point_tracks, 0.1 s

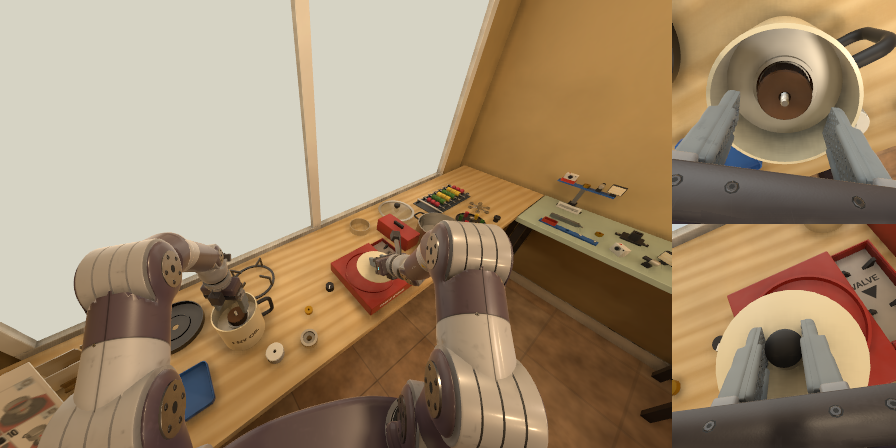R 146 127 789, -25 4 97, 94 -21 26, 31. L -329 260 709, 0 78 63, 100 4 -5, 74. Base. Camera 812, 0 -77 -63
0: (393.8, 263.6, 0.673)
1: (369.9, 260.9, 0.782)
2: (382.9, 257.3, 0.795)
10: (218.8, 282.0, 0.633)
11: (245.7, 306.1, 0.706)
12: (216.7, 304.2, 0.711)
base: (0.000, 0.000, 0.000)

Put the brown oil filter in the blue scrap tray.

0: (393.7, 263.6, 0.673)
1: (373.9, 259.7, 0.786)
2: (379.0, 258.3, 0.791)
10: (222.8, 288.9, 0.654)
11: (248.5, 311.8, 0.727)
12: (220.2, 309.9, 0.732)
